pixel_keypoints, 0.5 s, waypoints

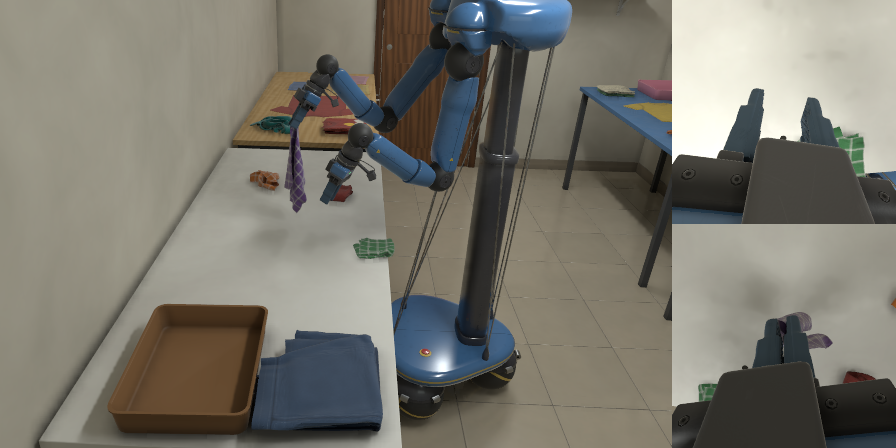R -144 -345 1947, -52 82 24, -30 -44 85, 7. L -25 -84 1770, -44 79 42, 34 -29 89, 38. Base. Camera 950, 2 -89 -45

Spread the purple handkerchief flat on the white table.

R475304500458350502457348498 L508411500 B500500500
